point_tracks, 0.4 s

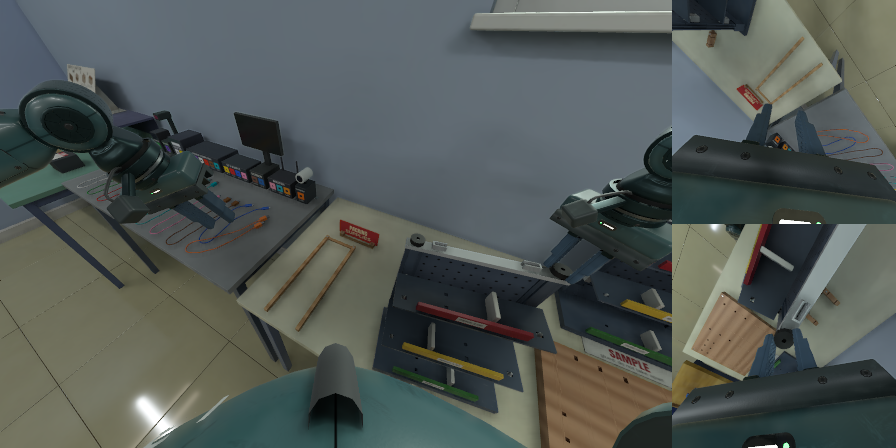R 382 74 378, 1 74 68, -39 -62 68, 25. L -214 -10 409, 34 51 79, -94 27 23, 34. Base. Head 0 42. Camera 639, 0 -74 -67
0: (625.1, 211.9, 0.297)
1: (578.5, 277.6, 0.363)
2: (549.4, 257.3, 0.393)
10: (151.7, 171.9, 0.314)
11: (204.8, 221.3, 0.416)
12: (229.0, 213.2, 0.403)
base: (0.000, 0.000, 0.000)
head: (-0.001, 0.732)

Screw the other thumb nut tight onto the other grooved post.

0: (626.5, 212.3, 0.296)
1: (565.8, 276.1, 0.365)
2: (562.3, 258.9, 0.390)
10: (151.9, 172.0, 0.314)
11: (205.0, 221.4, 0.416)
12: (229.2, 213.3, 0.403)
